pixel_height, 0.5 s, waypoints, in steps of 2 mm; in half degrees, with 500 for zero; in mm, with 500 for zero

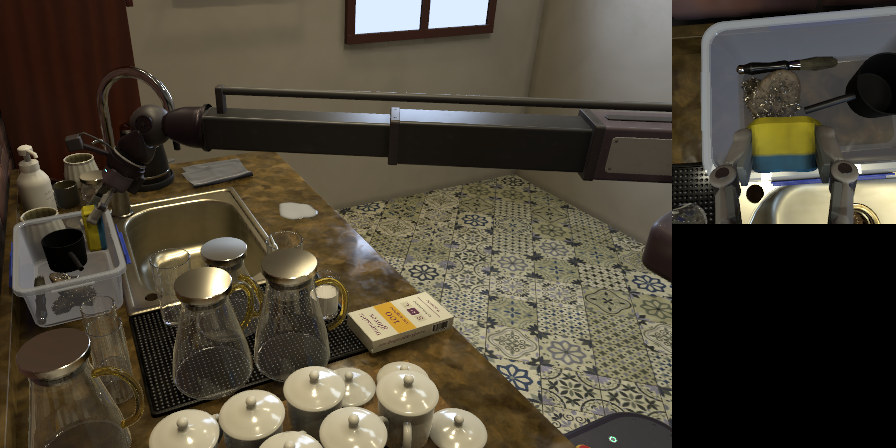R -438 480 922, -59 77 -26, -41 0 91, 37. Camera 1454, 1 48 88, 100 -1 0

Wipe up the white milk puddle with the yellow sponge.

R149180504491517525498
